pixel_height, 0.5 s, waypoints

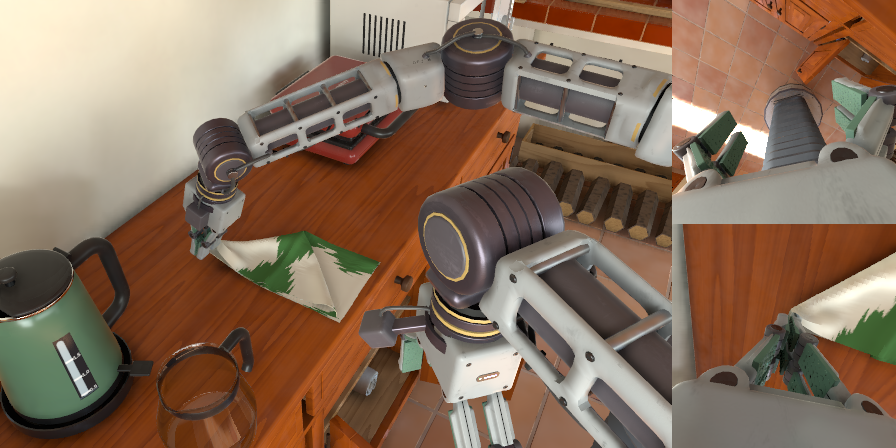R -229 677 759, -28 94 19, 80 33 -50, 2. L 106 487 301, 0 100 0, -26 0 97, 112. Camera 732, 0 64 77, 100 0 0

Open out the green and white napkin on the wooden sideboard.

R206254022500500501498 L447415244500500500500
